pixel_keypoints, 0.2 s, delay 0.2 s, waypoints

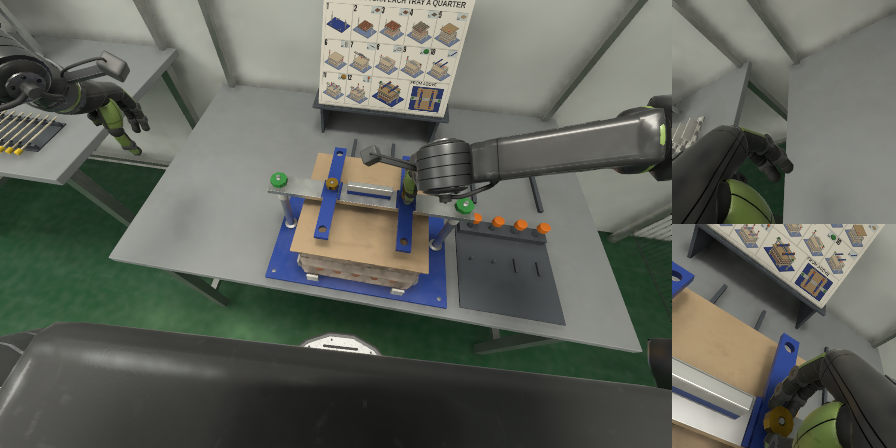R 158 -66 571, -1 50 86, 30 -82 48, 18, tips 14 31 124, 25 63 125, 6 65 125, -10 43 56, -22 42 51. L -389 -171 515, 0 51 86, 24 84 -49, 51, tips 15 -14 124, 24 -80 125, 6 -80 125, -10 -40 66, -21 -39 60. Base. Camera 1412, 0 -51 -86

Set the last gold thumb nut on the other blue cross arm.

R588391496567453510577450484t503515496i498493498m500492497r500500500l500500500 L252278499299386502304352497t500500500r500500500l500500499 B500500500
